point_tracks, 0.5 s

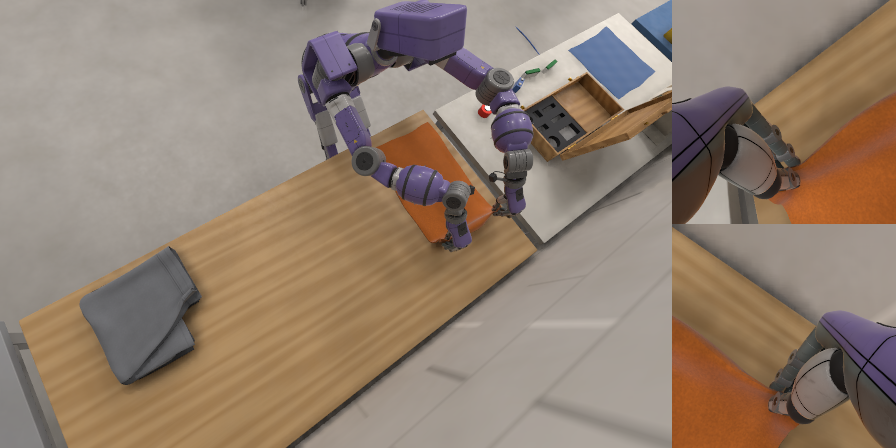R 395 59 1079, -12 31 94, 51 84 -21, 0, tips 15 35 125, 21 50 125, 4 49 126, -12 47 122. L 589 -44 1138, -12 31 94, -51 -84 21, 0, tips 15 -35 125, 23 -50 126, 4 -50 125, -12 -47 122. Base. Camera 1868, 12 -31 -94
0: (467.1, 229.9, 0.966)
1: (447.4, 237.5, 1.081)
2: (450.8, 242.4, 1.077)
3: (0.015, 0.035, 0.125)
4: (0.021, 0.050, 0.125)
5: (0.004, 0.049, 0.126)
6: (-0.012, 0.047, 0.122)
10: (518.3, 198.5, 1.025)
11: (494.5, 208.7, 1.140)
12: (497.8, 213.3, 1.136)
13: (0.015, -0.035, 0.125)
14: (0.023, -0.050, 0.126)
15: (0.004, -0.050, 0.125)
16: (-0.012, -0.047, 0.122)
base: (0.000, 0.000, 0.000)

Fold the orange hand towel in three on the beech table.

0: (465.0, 212.6, 0.937)
1: (445.8, 223.5, 1.051)
2: (449.4, 228.4, 1.046)
3: (0.017, 0.058, 0.116)
4: (0.020, 0.037, 0.119)
5: (0.005, 0.042, 0.123)
10: (518.1, 181.1, 0.995)
11: (494.5, 194.6, 1.110)
12: (498.1, 199.1, 1.105)
13: (0.017, -0.059, 0.116)
14: (0.020, -0.036, 0.120)
15: (0.005, -0.045, 0.122)
